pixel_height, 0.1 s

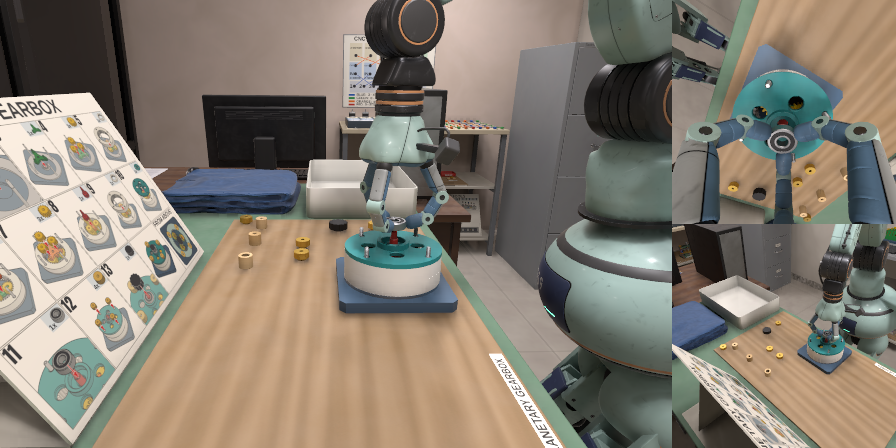R 79 189 563, 0 100 -1, -100 0 -1, 27, tips 0 -23 132, 18 10 131, -19 10 131. Base. Camera 288, 0 31 95, 100 -1 0

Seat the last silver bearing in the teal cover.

R392230093500500500485t500504498i494497497m505498498 B500500500
